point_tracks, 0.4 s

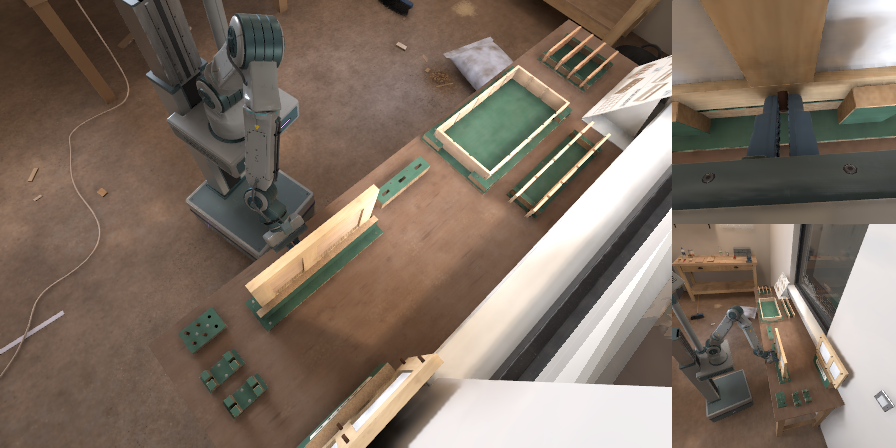R -97 97 1009, 43 77 47, -75 60 -30, 7. Base. Camera 1041, 5 -39 -92
0: (280.1, 224.6, 0.953)
1: (304.8, 253.9, 1.013)
2: (297.6, 259.7, 1.005)
base: (0.000, 0.000, 0.000)

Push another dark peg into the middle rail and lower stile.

0: (279.7, 224.3, 0.953)
1: (306.1, 252.3, 1.015)
2: (295.6, 260.8, 1.003)
